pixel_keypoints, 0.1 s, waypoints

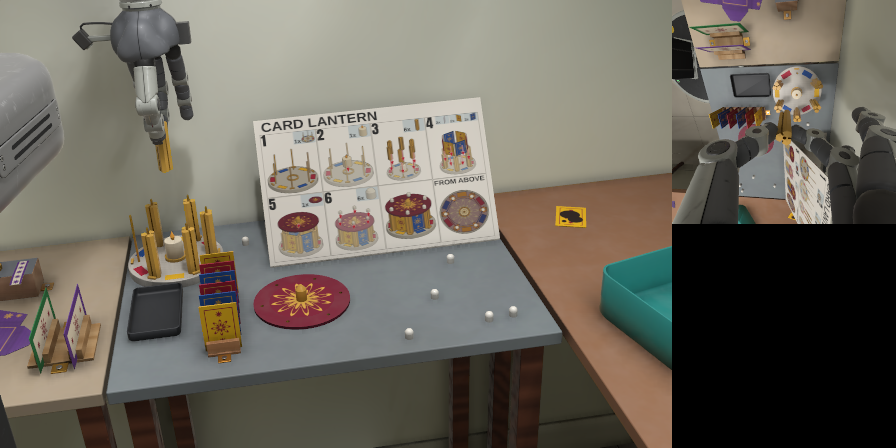R -269 -149 1260, 6 92 38, -4 -38 92, 14, tips 0 -20 175, 30 97 175, 0 17 177, -30 95 176. Camera 688, -6 -88 -46

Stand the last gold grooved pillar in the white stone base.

R296243505311363511309358500t500511495i500499501m500481492r500501500
